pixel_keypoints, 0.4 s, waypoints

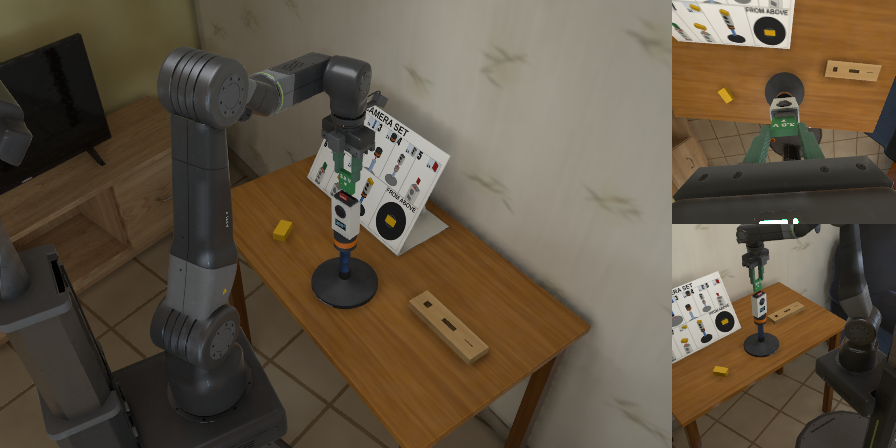R 25 -114 1321, 0 74 68, 71 48 -51, 39. Base. Camera 1165, 0 -74 -68

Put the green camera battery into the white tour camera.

R511361510503423507518437511 B500500500
